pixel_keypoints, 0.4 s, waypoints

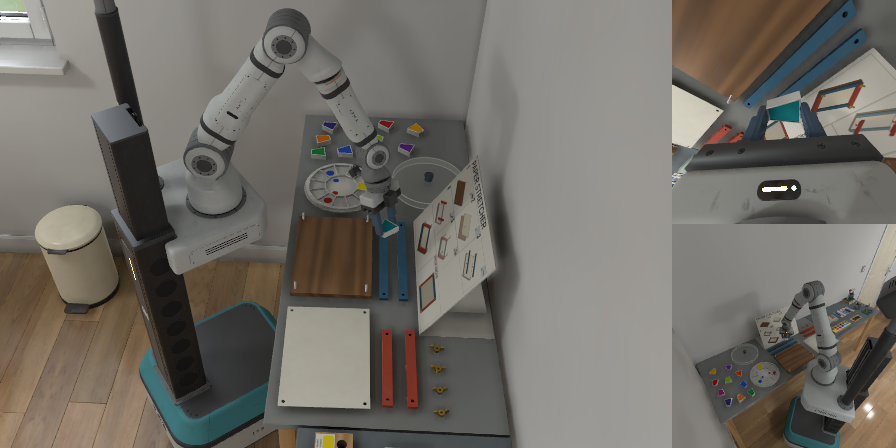R 134 4 1839, 19 82 54, 66 -51 54, 46. Base. Camera 1414, 1 -72 -69

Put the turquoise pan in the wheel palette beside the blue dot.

R522393557526455558535437558 B500500500
